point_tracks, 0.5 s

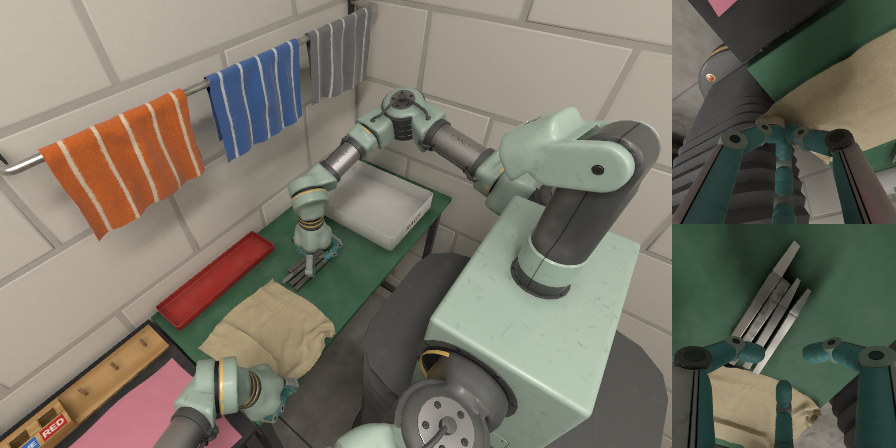R -53 100 947, 3 69 72, 78 43 -45, 44, tips 0 -30 133, 26 15 133, -26 15 132. L -109 352 745, 30 45 84, -77 -42 49, 0, tips 0 9 144, 5 -3 142, -5 -3 141. Base. Camera 1625, -3 -70 -72
0: (311.5, 230.0, 0.861)
1: (305.7, 255.3, 0.961)
2: (324.1, 267.1, 0.933)
3: (0.000, -0.030, 0.133)
4: (0.026, 0.015, 0.133)
5: (-0.026, 0.015, 0.132)
10: (254.0, 389.8, 0.644)
11: (278.9, 390.3, 0.750)
12: (285.6, 396.5, 0.740)
13: (0.000, 0.009, 0.144)
14: (0.005, -0.003, 0.142)
15: (-0.005, -0.003, 0.141)
base: (0.000, 0.000, 0.000)

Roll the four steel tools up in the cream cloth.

0: (309.8, 233.2, 0.866)
1: (303.4, 257.7, 0.969)
2: (325.2, 271.3, 0.933)
3: (0.000, -0.035, 0.136)
4: (0.032, 0.019, 0.138)
5: (-0.032, 0.018, 0.137)
10: (254.0, 389.8, 0.644)
11: (274.5, 386.2, 0.756)
12: (290.1, 400.8, 0.733)
13: (0.000, -0.014, 0.127)
14: (-0.022, 0.012, 0.117)
15: (0.021, 0.012, 0.117)
